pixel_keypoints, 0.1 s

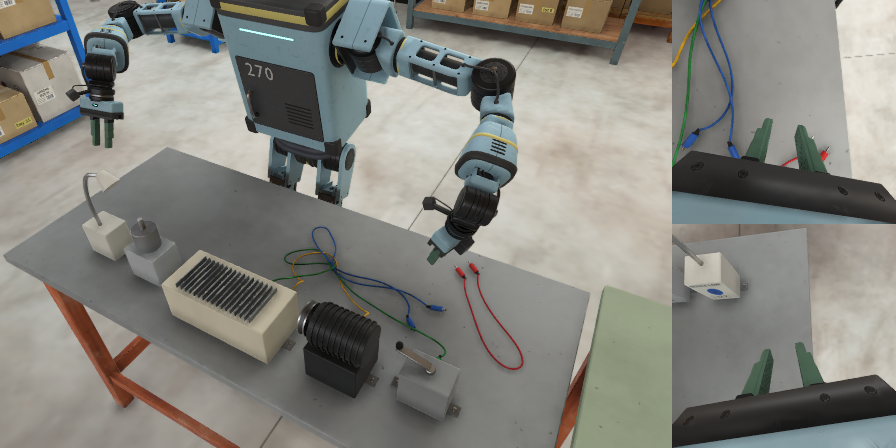R -675 -235 1403, -13 95 30, -94 -21 26, 32. L 246 75 1172, -20 54 82, 75 -45 48, 32. Base. Camera 911, -1 -75 -66

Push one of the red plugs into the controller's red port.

R266314500 L634506499623538499606550504 B500500500
